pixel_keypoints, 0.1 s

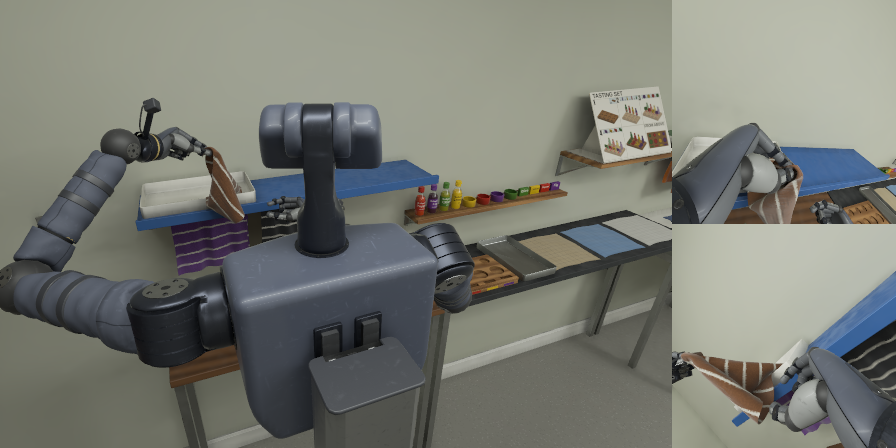R -179 -41 1149, -99 2 -12, -10 -66 74, 17, tips 15 24 124, 15 69 125, 6 43 75, -10 41 65, -22 39 60. L -324 -183 1028, 75 24 61, 39 59 -71, 0, tips 14 -41 124, 17 -52 126, 6 -45 63, -11 -43 56, -22 -42 51. Base. Camera 1816, -1 -89 -45

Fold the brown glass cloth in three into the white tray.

R477479504435483505434473499t500502500i500499500m500500500r500500499l500500500 L322362500t502490497i502510496m500500501r500500500l500500500 B500500500
